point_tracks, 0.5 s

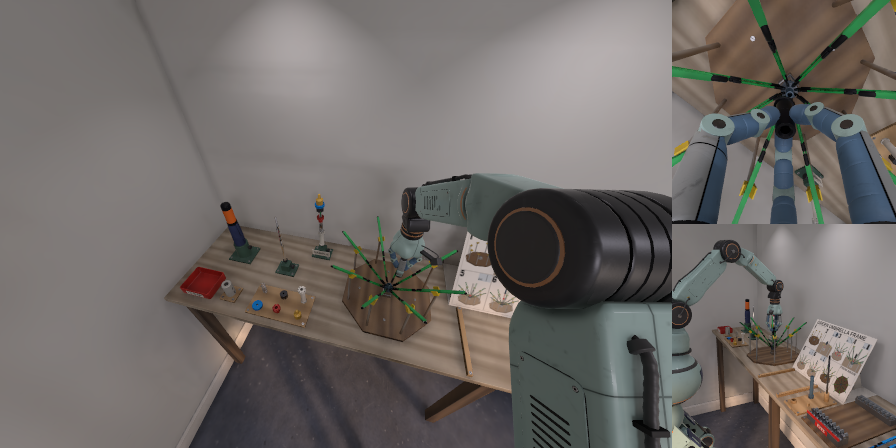R 203 137 702, 0 75 66, -99 9 -9, 12, tips 0 -13 146, 13 7 146, -13 7 146. Base. Camera 740, 0 -75 -67
0: (408.0, 239.7, 0.623)
1: (404.9, 266.0, 0.704)
2: (394.9, 267.1, 0.701)
3: (0.000, -0.013, 0.146)
4: (0.013, 0.007, 0.146)
5: (-0.013, 0.007, 0.146)
base: (0.000, 0.000, 0.000)

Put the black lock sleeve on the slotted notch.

0: (397.5, 250.1, 0.663)
1: (393.5, 273.6, 0.745)
2: (387.9, 274.6, 0.742)
3: (0.000, -0.003, 0.141)
4: (-0.004, 0.000, 0.137)
5: (0.003, 0.000, 0.137)
